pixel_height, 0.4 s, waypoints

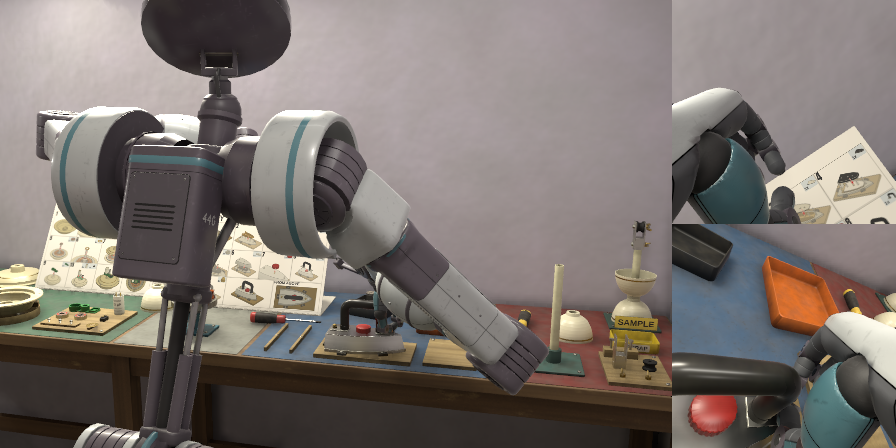R 141 616 1686, -1 100 0, 69 1 72, 0, tips 23 46 133, 28 70 135, 9 54 86. L -162 334 2026, 11 93 35, -29 37 -88, 5, tips 25 -40 134, 26 -77 136, 9 -54 92. Base. Camera 677, 0 20 98, 100 0 0

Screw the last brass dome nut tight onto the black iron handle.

R391331060499470498500t500496500i499504500m500500501 L279198343500500500499t500501500i500500500m500500499
